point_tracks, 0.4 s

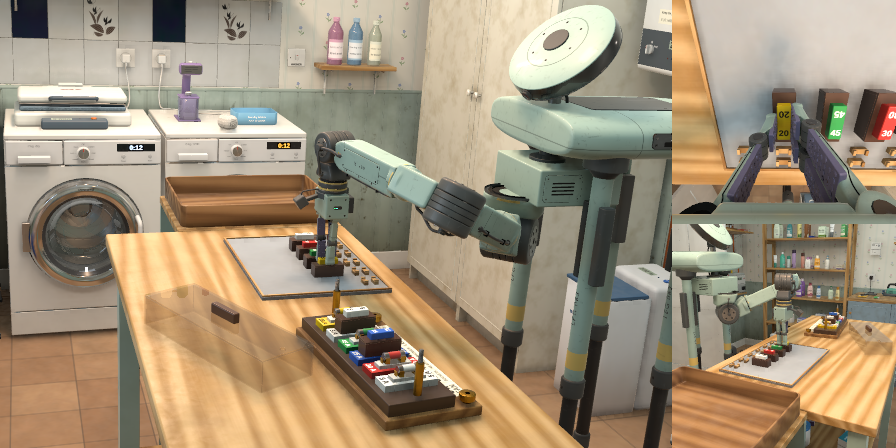R -17 69 2051, -6 96 29, -32 -29 90, 15. Base. Camera 708, 6 -96 -28
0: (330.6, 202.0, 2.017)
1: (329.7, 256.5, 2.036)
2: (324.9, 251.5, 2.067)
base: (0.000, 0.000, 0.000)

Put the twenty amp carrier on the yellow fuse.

0: (333.1, 186.5, 1.970)
1: (331.7, 242.0, 1.991)
2: (327.5, 238.1, 2.016)
